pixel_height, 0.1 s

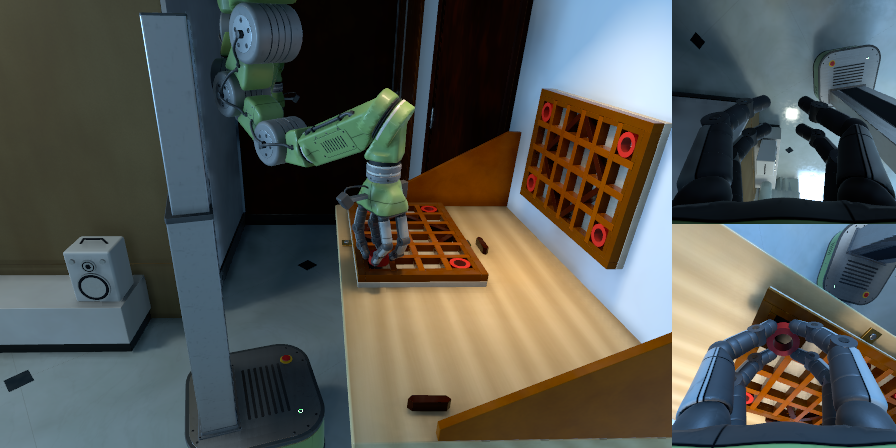R 86 396 712, 1 100 0, -53 0 85, 12, tips 19 -14 146, 18 13 146, -18 14 146, -18 -17 146. L -221 388 1640, 1 100 0, 11 0 -99, 30, tips 18 23 147, 18 -23 147, -18 -23 147, -18 23 147. Base. Camera 445, 1 43 90, 100 -1 0

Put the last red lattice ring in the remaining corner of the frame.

R377254046500500499489t499507497i501490496m501489496r501513495 L276131057500500500499t500500500i500500500m500500500r500500500 B500500500
